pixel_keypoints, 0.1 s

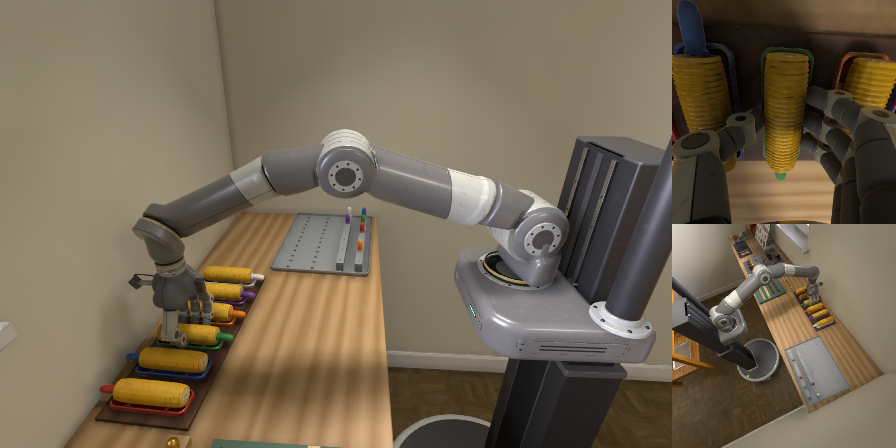R -352 251 885, 0 88 48, 11 -48 87, 40, tips 0 -33 176, 30 31 178, 0 31 178, -30 31 178. Base. Camera 660, 1 -90 -43

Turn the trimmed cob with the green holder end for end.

R342595498348665507356645491t500510497i500494499m500495499r500496499 B500500500
